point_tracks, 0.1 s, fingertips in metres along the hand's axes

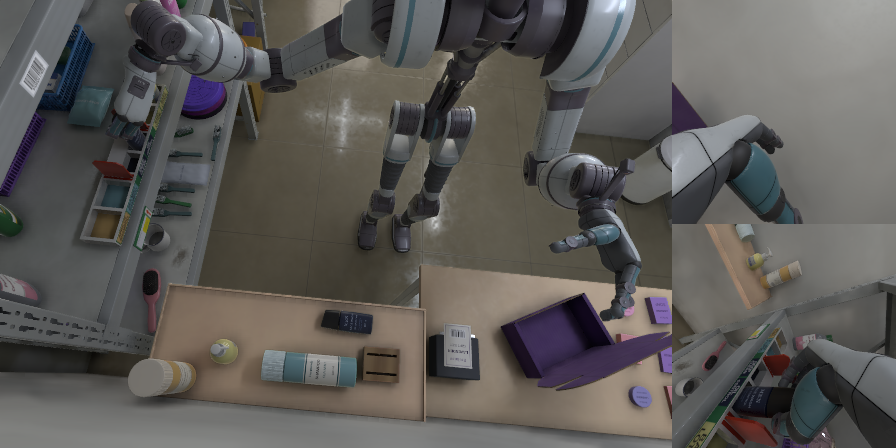R -515 -249 944, -67 20 71, -10 93 -36, 37, tips 20 27 153, 30 86 154, 5 84 154. L 455 98 706, -80 46 -39, -57 -79 23, 119, tips 21 13 152, 30 -130 154, 6 -130 154. Base. Camera 1045, 6 -36 -93
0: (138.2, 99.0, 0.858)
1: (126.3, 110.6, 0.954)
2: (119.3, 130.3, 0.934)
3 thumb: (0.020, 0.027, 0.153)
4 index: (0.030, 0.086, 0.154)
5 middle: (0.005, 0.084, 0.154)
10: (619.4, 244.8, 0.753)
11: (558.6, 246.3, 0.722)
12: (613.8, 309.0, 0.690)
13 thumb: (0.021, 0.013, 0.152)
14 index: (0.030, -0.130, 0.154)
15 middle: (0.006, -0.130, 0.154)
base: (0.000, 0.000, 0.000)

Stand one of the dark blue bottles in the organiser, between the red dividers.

0: (138.1, 99.4, 0.860)
1: (125.6, 113.2, 0.953)
2: (120.3, 128.3, 0.937)
3 thumb: (0.020, 0.030, 0.153)
4 index: (0.030, 0.084, 0.154)
5 middle: (0.005, 0.083, 0.154)
10: (619.3, 244.8, 0.752)
11: (558.5, 246.3, 0.722)
12: (613.7, 309.0, 0.690)
